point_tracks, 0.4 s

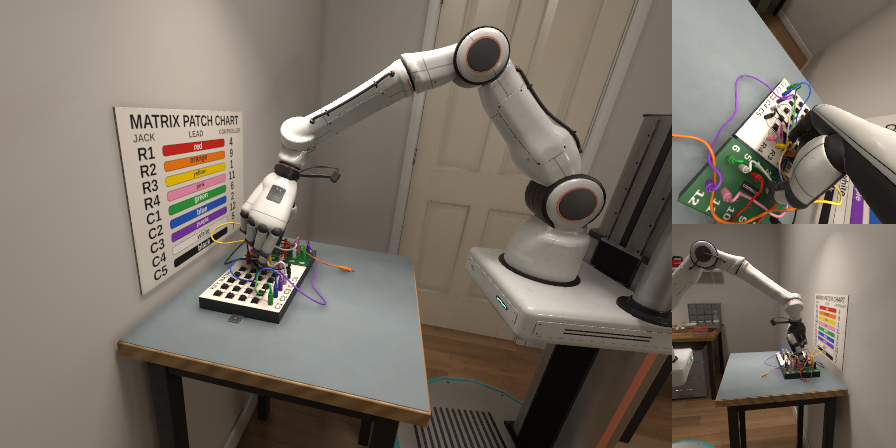R -169 68 789, -28 74 61, -23 57 -79, 46, tips 21 20 177, 20 112 178, 9 62 105, -14 57 94, -31 55 84. Base. Camera 413, 9 -94 -34
0: (277.0, 214.2, 0.715)
1: (274.3, 241.6, 0.815)
2: (264.2, 257.9, 0.763)
3: (0.021, 0.020, 0.177)
4: (0.020, 0.112, 0.178)
5: (0.009, 0.062, 0.105)
6: (-0.014, 0.057, 0.094)
7: (-0.031, 0.055, 0.084)
base: (0.000, 0.000, 0.000)

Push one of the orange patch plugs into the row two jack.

0: (276.8, 212.8, 0.713)
1: (274.8, 240.1, 0.814)
2: (264.8, 257.1, 0.761)
3: (0.022, 0.020, 0.177)
4: (0.024, 0.116, 0.178)
5: (0.009, 0.061, 0.104)
7: (-0.030, 0.055, 0.084)
